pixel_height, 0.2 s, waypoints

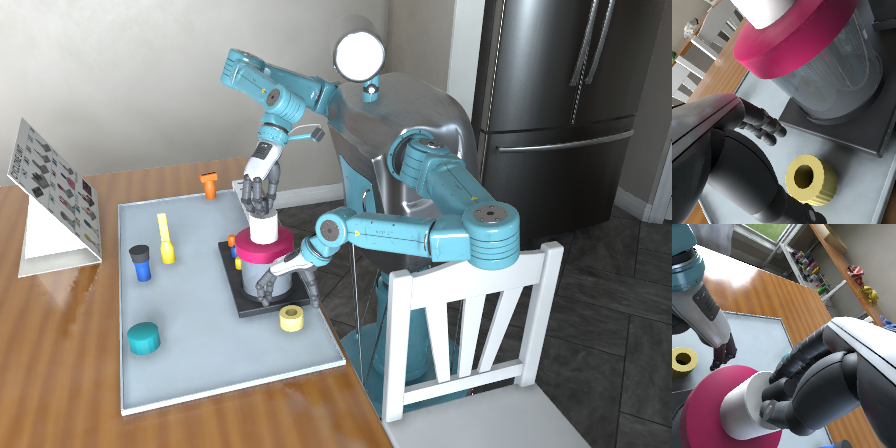R -154 575 1104, -2 100 -3, -52 -4 -85, 16, tips 15 28 124, 21 59 125, 4 59 125. L -94 736 994, 1 100 0, 98 -1 -20, 89, tips 15 5 124, 21 -99 126, 4 -99 125. Base. Camera 804, 0 49 87, 100 0 0

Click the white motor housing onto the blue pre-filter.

R262213213501500500485t502520494i499488495m500494497 L290300067500500500501t500500501m500500500 B500500500
